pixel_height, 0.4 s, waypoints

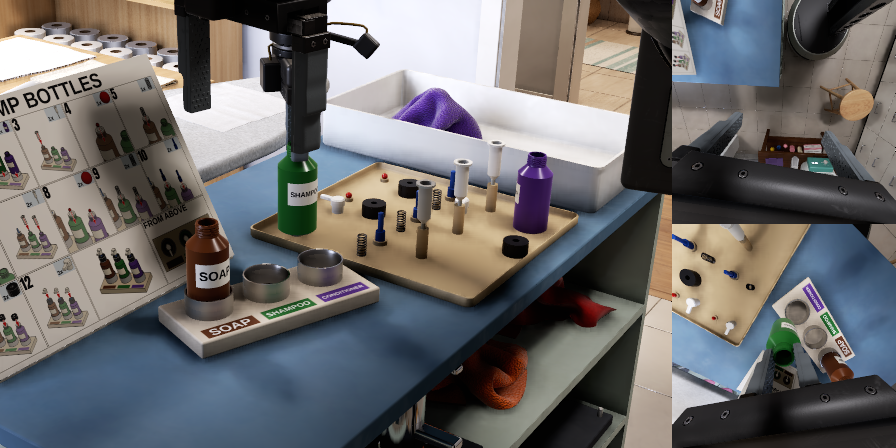R -37 459 1279, 0 100 0, 21 0 -98, 27. L -57 245 751, 0 100 0, 71 0 -71, 110. Base. Camera 650, 1 40 91, 100 -3 0

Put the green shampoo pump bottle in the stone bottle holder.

R266172183500499501474 L248113405 B500500500
